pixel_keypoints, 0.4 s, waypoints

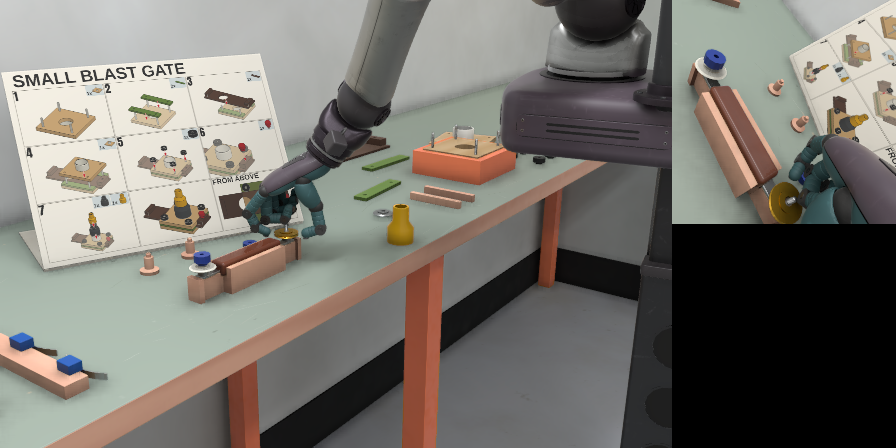R -74 23 1216, 0 95 32, -99 -4 12, 29, tips 16 16 107, 16 77 107, 6 44 73, -10 40 64, -22 40 56. Base. Camera 448, 0 -95 -32

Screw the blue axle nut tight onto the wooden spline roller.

R446363490466483491431481490t500500500i500501500m500500501r500500502l500500503 B500500500
